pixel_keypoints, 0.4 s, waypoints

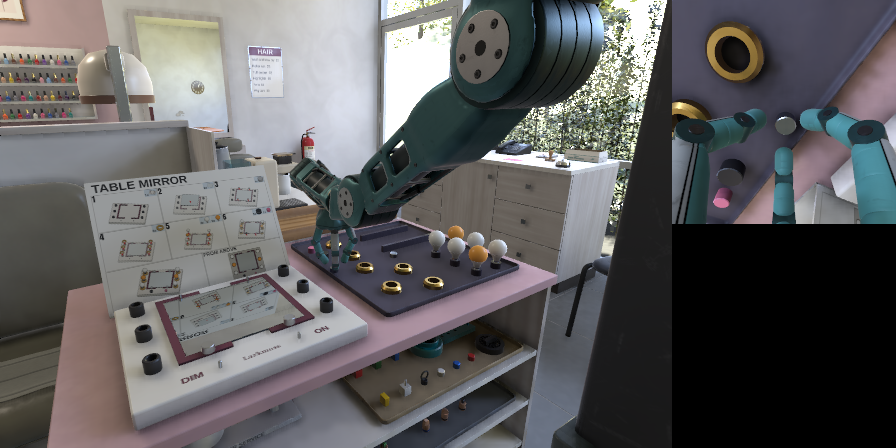R -3 94 992, 2 95 30, -85 18 -50, 38, tips 0 -27 152, 23 13 153, -24 14 152. Base. Camera 427, -2 -95 -30

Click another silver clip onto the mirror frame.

R497496505505558501491563509t500508500i492495500m506497500 B500500500
